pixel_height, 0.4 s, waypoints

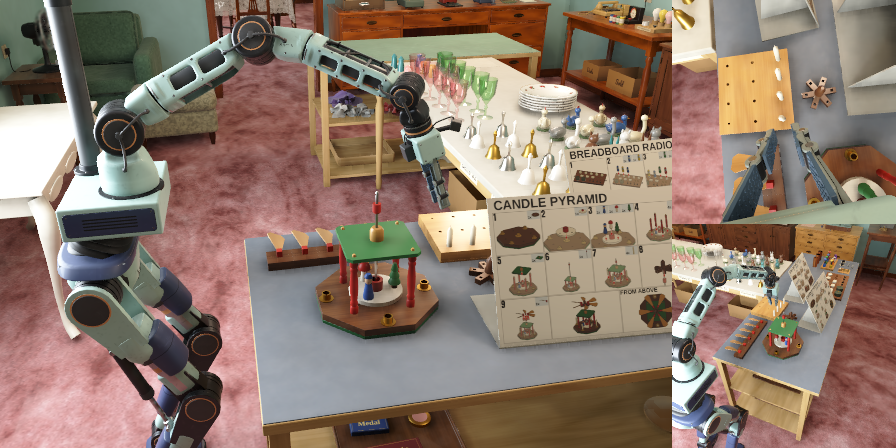R 236 618 1359, 32 94 10, 29 0 -96, 28. Base. Camera 794, -1 45 89, 100 2 0

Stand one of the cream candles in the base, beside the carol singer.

R448215115500495499500 B500500500
